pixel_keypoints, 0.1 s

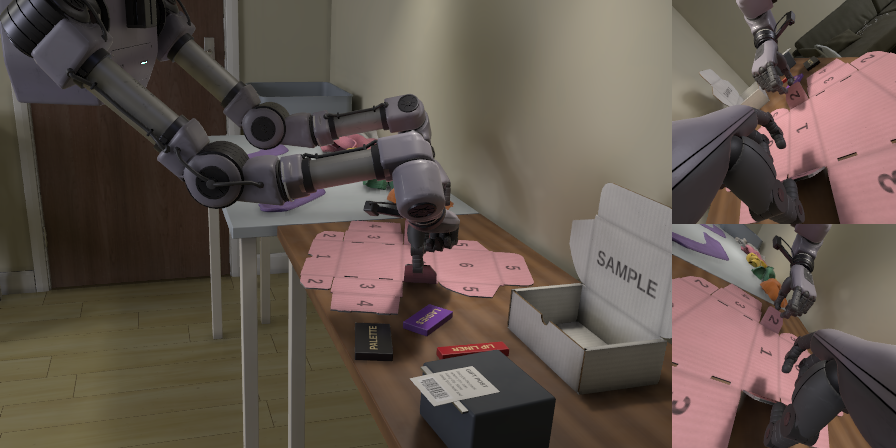R 158 67 1238, 5 87 49, 36 -47 81, 24, tips 17 19 107, 23 73 109, 5 44 75, -11 40 66, -27 37 60. L 179 -2 1441, 2 99 14, -18 -13 97, 25, tips 17 -19 107, 23 -74 109, 5 -44 75, -11 -40 67, -27 -37 59. Base. Camera 508, 3 -95 -32

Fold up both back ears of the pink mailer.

R586462511583555518588538512t501508500i500500500m500500500r500500501l500500500 L583414491581500484586502488t500492501i500501500m500500500r500500500l500500501 B500500500
